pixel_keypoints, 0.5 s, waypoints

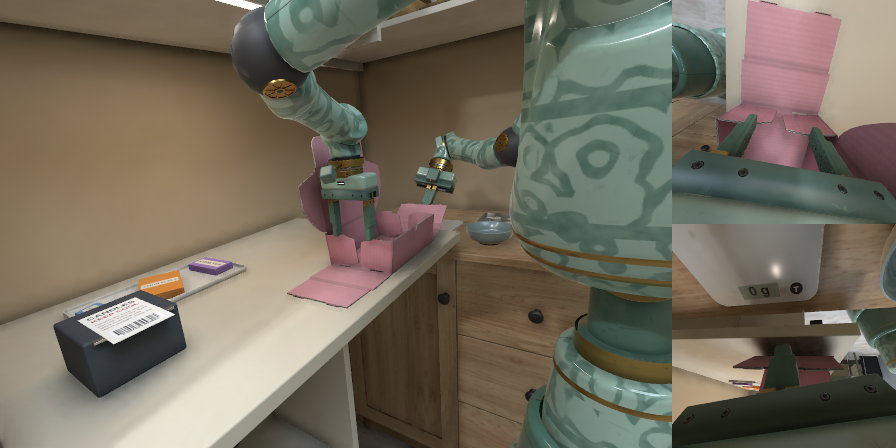R 258 -42 1023, -38 91 -15, 82 26 -51, 0. L 36 17 729, 10 96 25, -77 -8 63, 73. Base. Camera 1145, -10 -96 -25

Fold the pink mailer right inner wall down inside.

R595418465575472457583474457 L511436503499517504537524497 B500500499
